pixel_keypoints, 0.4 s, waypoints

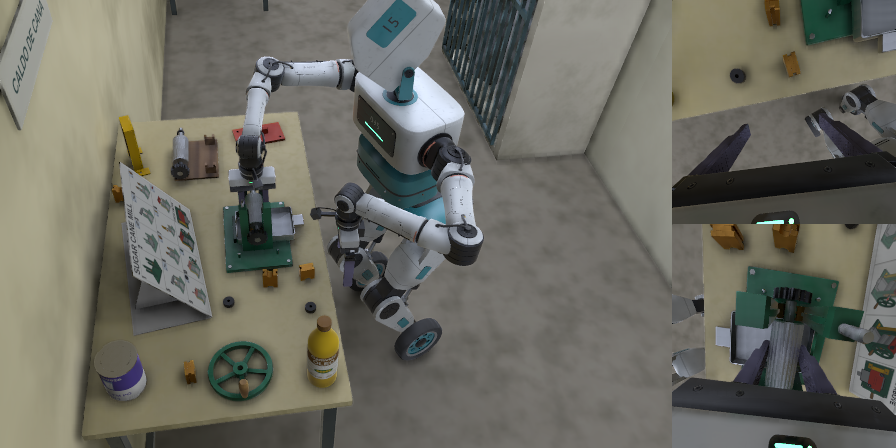R -243 -30 1866, -3 69 72, -99 9 -14, 53. L 25 109 1746, -4 67 74, -10 -74 67, 128. Base. Camera 2251, 4 -68 -73

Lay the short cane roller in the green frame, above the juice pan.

R416442500433482501405486500 L510514500 B500500500
